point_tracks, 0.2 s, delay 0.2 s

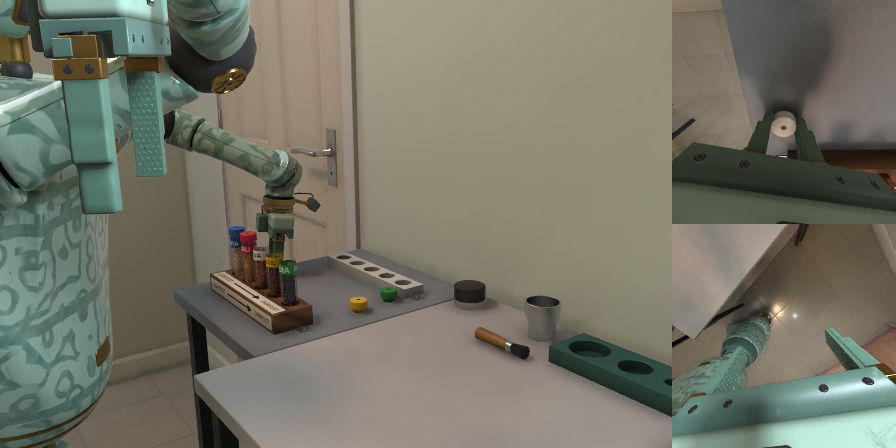R -134 -33 427, 3 97 25, 4 25 -97, 110. L -133 90 1443, -8 97 21, 30 23 -93, 31. Base. Camera 1261, -3 -97 -25
0: (106.5, -24.3, 0.397)
1: (151.1, 157.6, 0.490)
2: (96.9, 192.8, 0.364)
10: (277.3, 210.4, 1.417)
11: (276.6, 267.5, 1.419)
12: (271.7, 260.9, 1.466)
base: (0.000, 0.000, 0.000)

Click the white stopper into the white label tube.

0: (106.1, -24.6, 0.397)
1: (150.8, 157.4, 0.490)
2: (96.6, 192.6, 0.364)
10: (274.7, 183.2, 1.386)
11: (274.0, 241.1, 1.392)
12: (269.5, 236.3, 1.430)
